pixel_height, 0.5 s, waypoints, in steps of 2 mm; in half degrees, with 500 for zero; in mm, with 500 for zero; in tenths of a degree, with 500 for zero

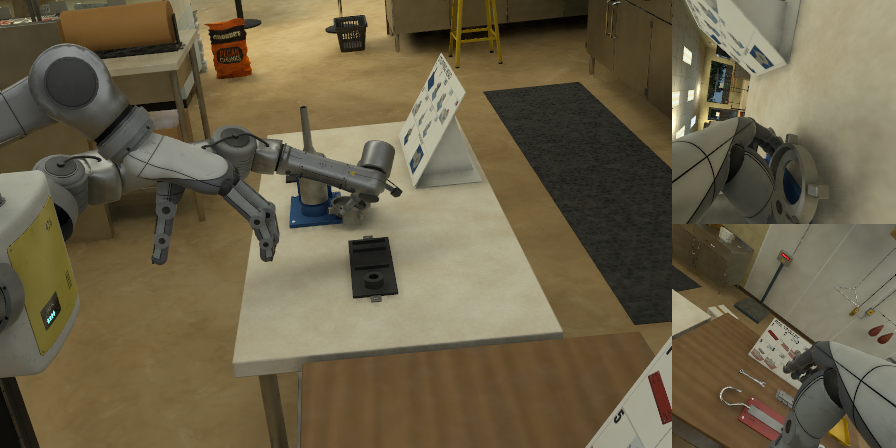R -179 404 774, 0 100 0, 100 0 1, 104, tips 9 -10 133, 25 112 135, 7 113 135, -11 113 131. L -48 877 1840, -59 79 14, -29 -4 -96, 90, tips 10 2 134, 26 -104 135, 7 -104 135, -11 -43 65. Base. Camera 1794, -4 45 89, 100 10 0

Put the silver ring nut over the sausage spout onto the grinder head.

R212246695500500500500t500500500 L353192477500500500485t500471500i498516502m500516499r500498496 B500500500
